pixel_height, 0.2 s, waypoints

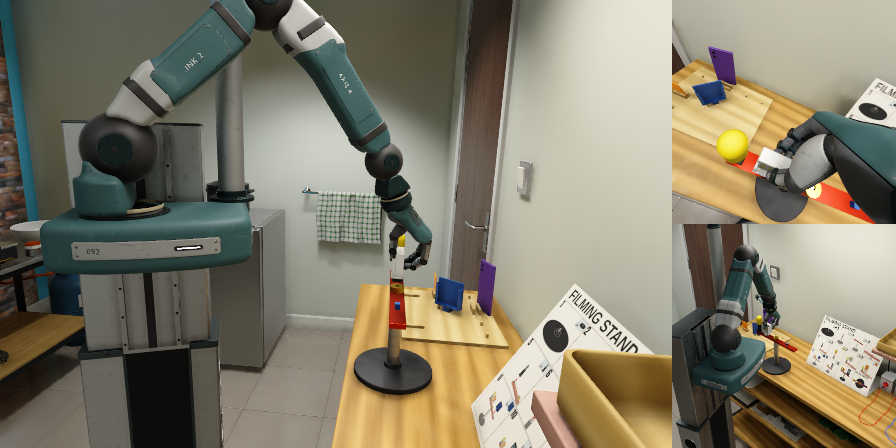R 154 275 894, -24 91 35, 90 34 -26, 15, tips 16 28 124, 23 56 125, 6 60 124. Base. Camera 511, 0 21 98, 100 -2 0

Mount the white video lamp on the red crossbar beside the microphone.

R400265222500500501486t502523493i497486494m499492497 B500500500
